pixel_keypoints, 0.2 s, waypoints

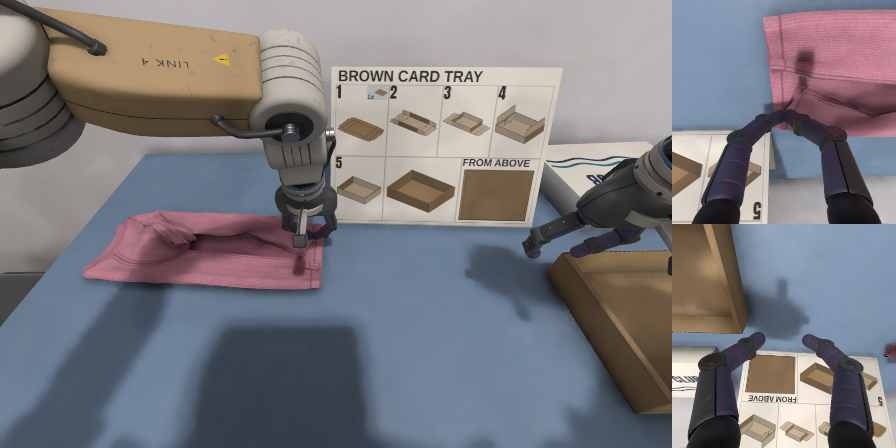R 299 35 392, 0 50 87, -100 1 -1, 43, tips 0 -30 146, 0 30 147. L -43 19 535, 1 50 87, -100 0 1, 0, tips 0 7 145, 0 -5 146. Base. Head 0 45. Camera 1244, -1 -70 -71

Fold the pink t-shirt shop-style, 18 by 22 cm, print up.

R794458494738535495692536496t500500500i500500500 L463458501466514501477514501t500499499i500501499
